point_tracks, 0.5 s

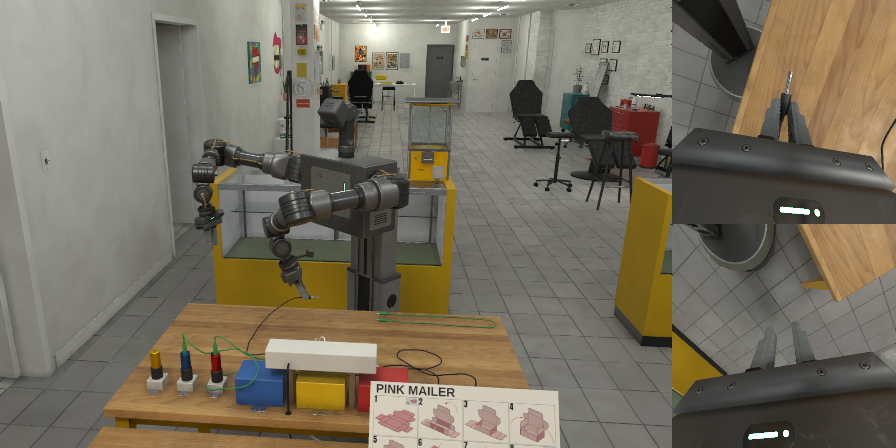R -496 79 2242, 12 96 23, -45 26 -85, 23. L -114 260 2045, 41 86 28, 3 30 -95, 12. Base. Camera 943, 0 -96 -30
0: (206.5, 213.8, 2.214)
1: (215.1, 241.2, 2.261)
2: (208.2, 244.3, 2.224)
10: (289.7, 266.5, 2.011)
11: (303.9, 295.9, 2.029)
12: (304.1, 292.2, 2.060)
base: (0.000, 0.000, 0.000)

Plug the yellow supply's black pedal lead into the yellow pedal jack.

0: (206.5, 213.8, 2.214)
1: (215.1, 241.2, 2.261)
2: (208.3, 244.3, 2.224)
10: (289.4, 257.4, 2.000)
11: (303.9, 286.3, 2.025)
12: (304.0, 284.0, 2.044)
